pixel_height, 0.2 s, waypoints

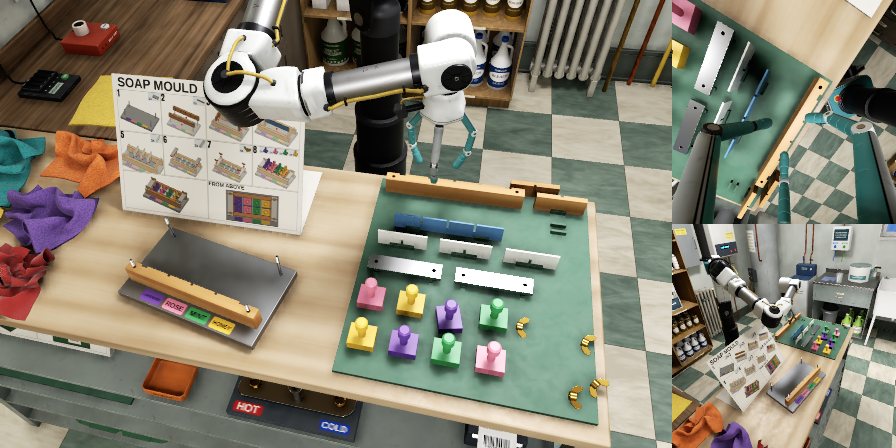R 152 798 805, 0 100 0, 26 0 97, 62, tips 0 -27 199, 37 22 200, -37 22 200. Base. Camera 914, -5 76 64, 100 6 0

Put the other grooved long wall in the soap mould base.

R453166101499498500501t500500500i500501500m500500500 B500500500
